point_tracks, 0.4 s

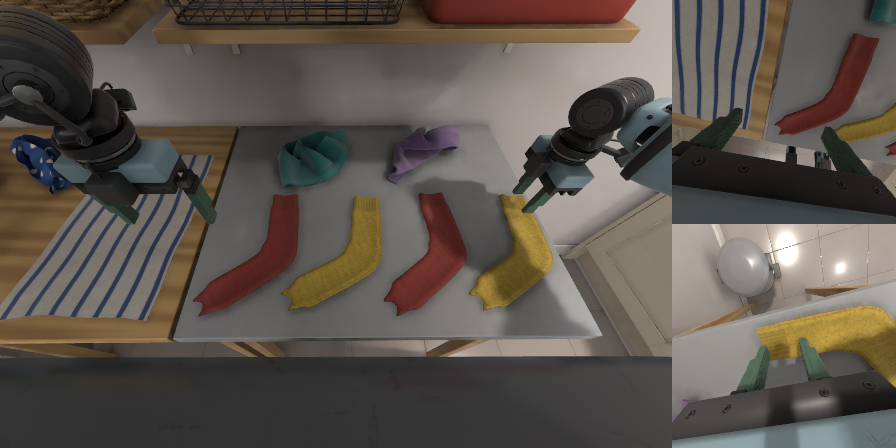R 404 -55 556, 1 56 83, -1 83 -56, 42. L -250 -14 390, 0 56 83, 100 0 0, 110. Base. Head 0 56. Camera 467, 0 -56 -83
0: (564.5, 153.5, 0.457)
1: (518.3, 186.6, 0.573)
2: (529.8, 208.9, 0.539)
10: (111.1, 150.5, 0.291)
11: (211.7, 213.5, 0.390)
12: (125.2, 213.8, 0.390)
base: (0.000, 0.000, 0.000)
head: (-0.002, 0.975)

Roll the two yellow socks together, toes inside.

0: (561.1, 158.7, 0.465)
1: (516.2, 190.3, 0.582)
2: (527.3, 212.6, 0.547)
head: (-0.003, 0.972)
